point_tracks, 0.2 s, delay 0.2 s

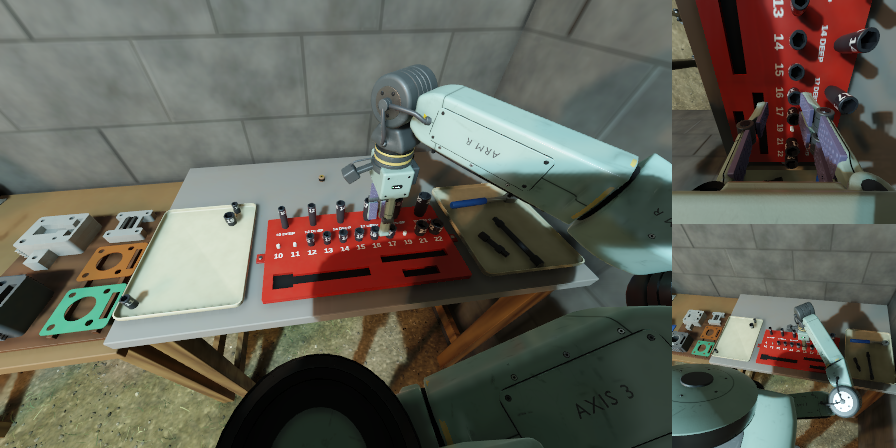R 97 -9 513, 1 69 73, -13 -72 68, 40. Base. Camera 460, 0 -69 -73
0: (388.8, 171.6, 0.426)
1: (384.0, 229.2, 0.493)
2: (376.7, 209.3, 0.534)
base: (0.000, 0.000, 0.000)

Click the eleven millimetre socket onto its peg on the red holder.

0: (323.5, 185.1, 0.405)
1: (327.4, 243.6, 0.471)
2: (324.3, 221.7, 0.512)
